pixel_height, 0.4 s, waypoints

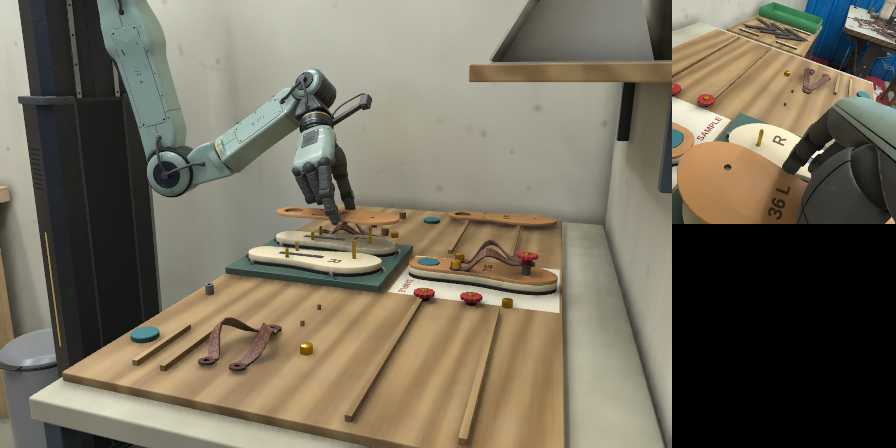R 9 243 1053, 33 93 -12, -34 0 -94, 44, tips 20 13 149, 20 98 150, 8 54 76, -14 52 67. Base. Camera 343, 0 25 97, 100 0 0

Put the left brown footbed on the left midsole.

R339210096501500501484t500511499i501489499m500499501r500499500 B500500500
